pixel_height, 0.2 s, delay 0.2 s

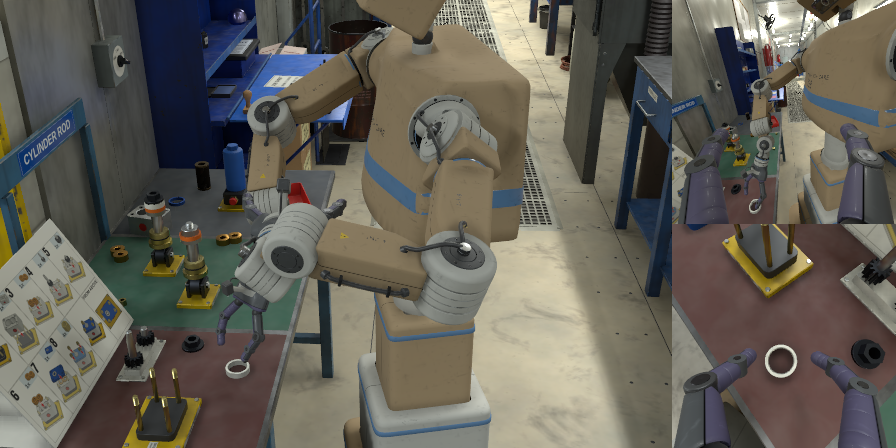R -242 951 1306, -37 86 -35, -69 0 73, 63, tips 0 -40 146, 0 39 146. L -84 529 1103, 9 7 99, 99 6 -9, 126, tips 0 75 146, 0 -74 147. Base. Camera 1013, -1 46 89, 100 3 0

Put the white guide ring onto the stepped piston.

R237363017500500500480t500512500i500488500 L293202484500500500500 B500500500
